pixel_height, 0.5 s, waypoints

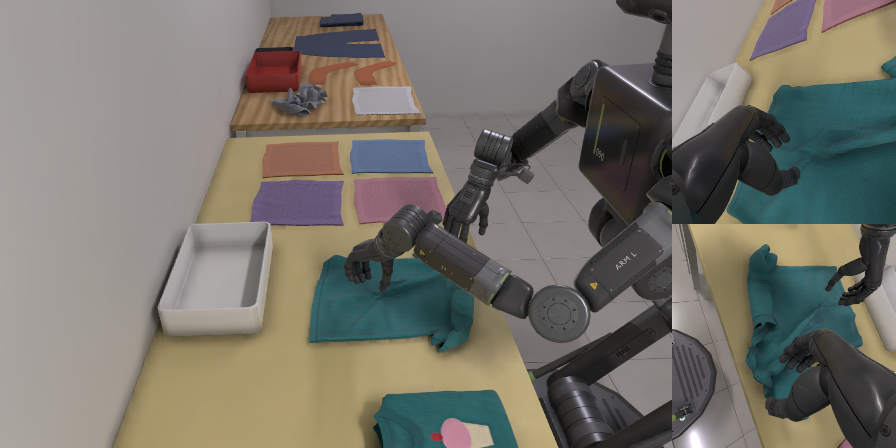R 305 741 1104, 18 97 15, -75 23 -62, 50, tips 15 13 125, 21 80 126, 4 77 126, -12 79 122, -28 77 109. L 64 763 977, 0 100 0, 63 0 -78, 37, tips 15 -21 124, 21 -73 125, 4 -73 125, -13 -73 121, -27 -75 109. Base. Camera 823, -1 53 85, 100 3 0

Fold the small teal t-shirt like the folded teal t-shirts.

R426232098493510509482t501514499i500489499m500494499r500494500l500499500 L358291070500471500501t500500500i500500500m500500500r500500500l500500500 B500500500
